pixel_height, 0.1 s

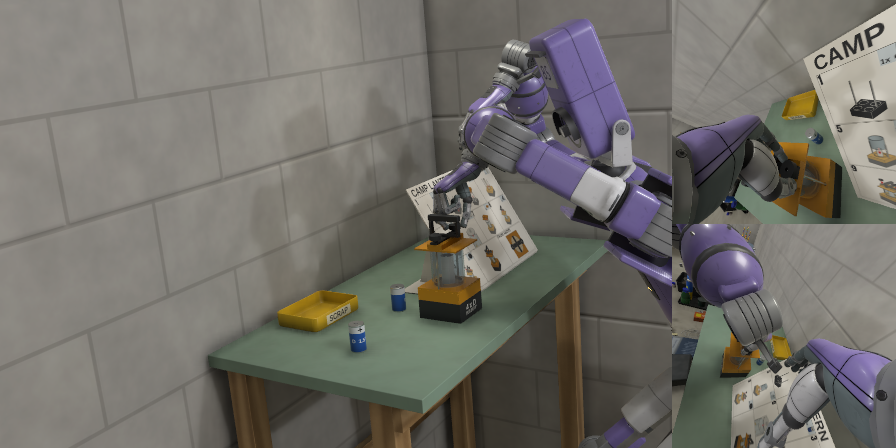R 340 292 1887, 0 100 0, -95 0 -32, 96, tips 15 -12 123, 21 106 124, 4 106 125, -13 107 122. L 222 443 1746, 2 98 -17, 99 0 12, 14, tips 14 -26 124, 16 -67 125, 7 -44 68, -10 -40 60. Base. Camera 643, -2 23 97, 99 11 0

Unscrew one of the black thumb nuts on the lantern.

R489143351t500500500 L453222200500500500503t500502500i500498500m500500500r500500500 B500500500
